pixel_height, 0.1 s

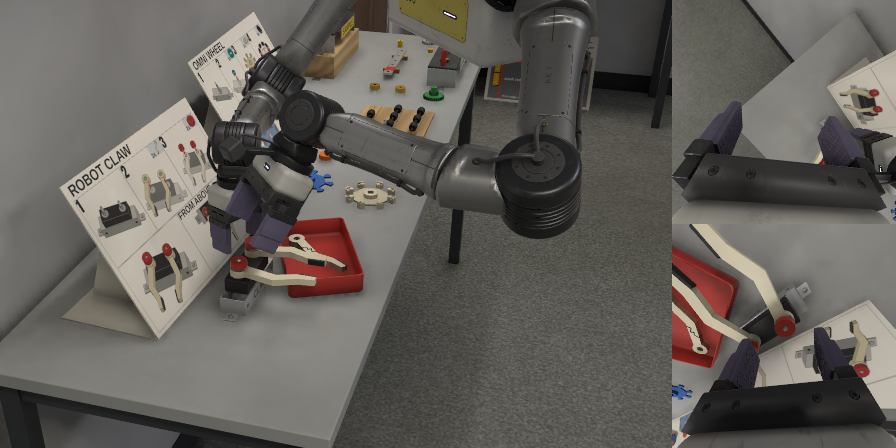R -164 762 1306, -3 100 -4, -65 -5 -76, 68. L -115 611 1080, -50 84 -23, -42 0 91, 94. Base. Camera 898, 0 49 87, 100 -1 0

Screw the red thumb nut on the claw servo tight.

R246208181484500511526 L252224287 B500500500
